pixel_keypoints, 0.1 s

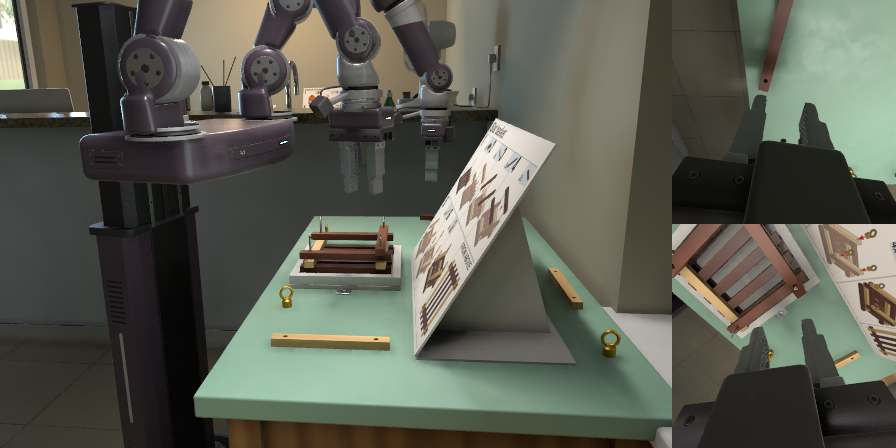R 44 -63 912, 4 97 25, 83 10 -55, 36. L 230 -117 1331, 1 97 24, -28 23 -93, 36. Base. Camera 338, -2 -97 -25

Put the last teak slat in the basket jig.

R515328475504440479530445471 L602353509599431510603426509 B500500500
